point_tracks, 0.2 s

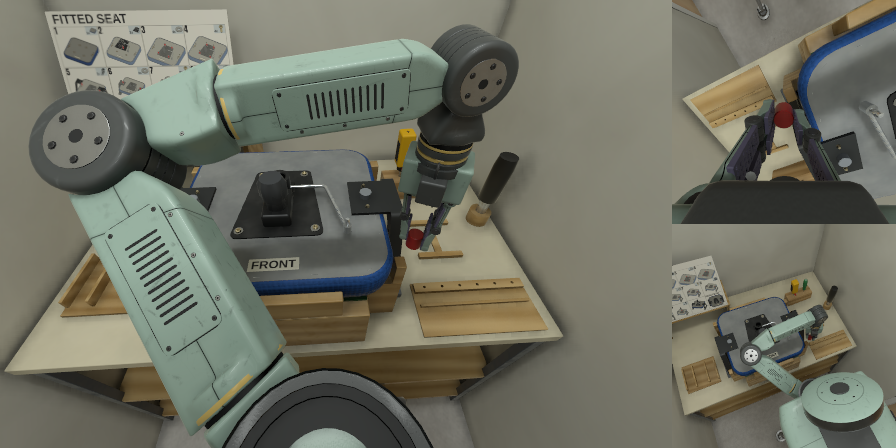R 134 13 456, 1 68 73, -93 -26 25, 24. Base. Head -4 47. Camera 1329, 0 -68 -73
0: (434.2, 171.7, 0.369)
1: (428.9, 234.2, 0.451)
2: (402.6, 227.2, 0.462)
base: (0.000, 0.000, 0.000)
head: (-0.069, 0.820)

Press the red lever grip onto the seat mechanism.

0: (403.3, 153.9, 0.359)
1: (401.2, 219.4, 0.443)
2: (379.9, 216.6, 0.448)
